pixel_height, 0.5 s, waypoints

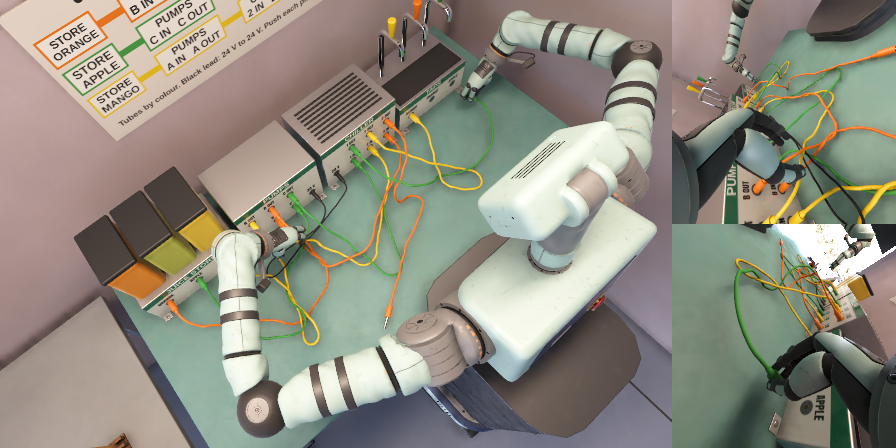R 276 1052 820, -8 99 8, -77 -1 -63, 9, tips 13 26 104, 19 47 106, 3 47 104. L -206 957 351, -7 99 10, -77 1 -63, 39, tips 12 -13 104, 18 -65 105, 4 -65 105. Base. Camera 1104, -10 92 39, 99 10 0

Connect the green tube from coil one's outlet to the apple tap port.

R467094050500500500491t501520493i498486494m500494497 L290246147500500500501t500499500m500500500 B500500500
